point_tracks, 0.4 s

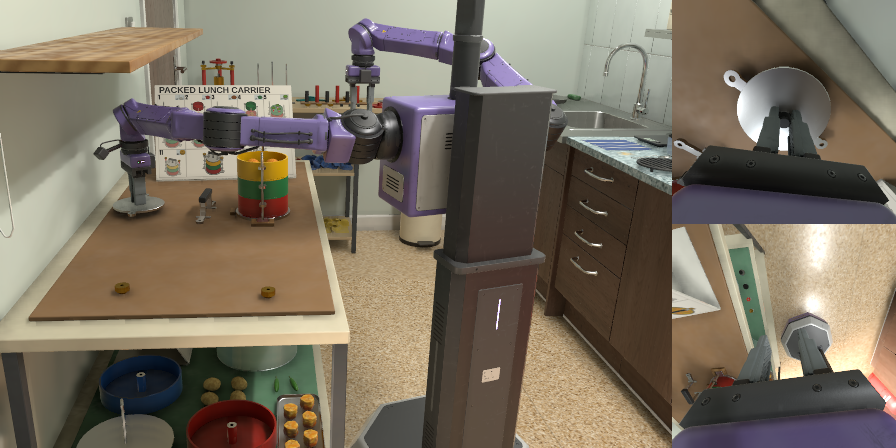R 76 -350 1931, -3 94 33, 98 -3 18, 39. L -507 -65 1649, -3 94 33, -56 -29 78, 17. Base. Camera 536, 2 -94 -33
0: (361.9, 65.5, 1.891)
1: (350.6, 106.5, 1.925)
2: (369.9, 106.4, 1.936)
10: (133.7, 151.8, 1.609)
11: (135.1, 195.8, 1.663)
12: (139.7, 199.5, 1.634)
base: (0.000, 0.000, 0.000)

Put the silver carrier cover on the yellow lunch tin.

0: (362.3, 65.4, 1.891)
1: (350.9, 106.4, 1.925)
2: (370.2, 106.4, 1.936)
10: (170.2, 132.3, 1.662)
11: (172.1, 176.3, 1.710)
12: (173.9, 178.2, 1.693)
